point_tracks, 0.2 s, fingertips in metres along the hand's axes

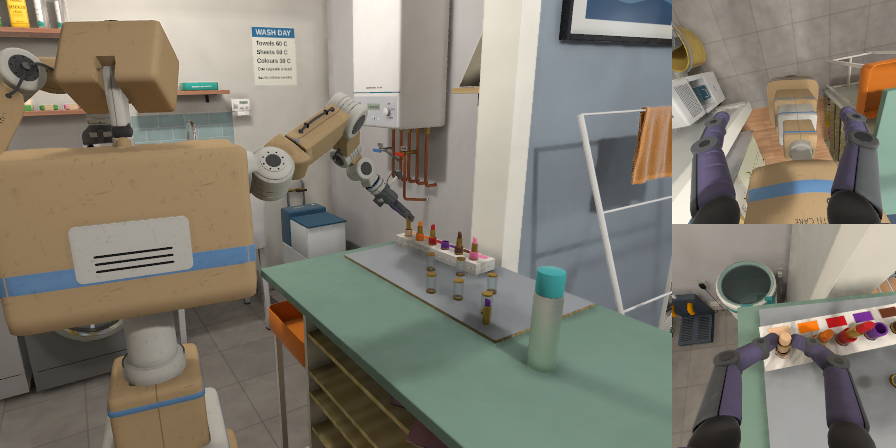R 232 -22 1502, 68 60 41, 33 25 -91, 9, tips 0 -13 145, 0 13 146. L -604 -115 1245, 2 96 27, 93 -12 34, 126, tips 0 75 146, 0 -74 147. Base. Camera 501, -2 -96 -27
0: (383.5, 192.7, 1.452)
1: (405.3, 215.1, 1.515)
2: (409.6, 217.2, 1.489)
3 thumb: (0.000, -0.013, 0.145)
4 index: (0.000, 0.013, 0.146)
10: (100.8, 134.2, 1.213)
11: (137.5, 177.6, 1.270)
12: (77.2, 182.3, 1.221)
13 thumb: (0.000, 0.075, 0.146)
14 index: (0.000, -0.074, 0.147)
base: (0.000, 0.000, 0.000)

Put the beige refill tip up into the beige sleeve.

0: (383.4, 194.3, 1.454)
1: (405.8, 217.0, 1.512)
2: (408.8, 218.5, 1.494)
3 thumb: (0.000, 0.006, 0.135)
4 index: (0.000, -0.017, 0.130)
10: (100.7, 134.1, 1.212)
11: (137.4, 177.5, 1.270)
12: (77.2, 182.3, 1.221)
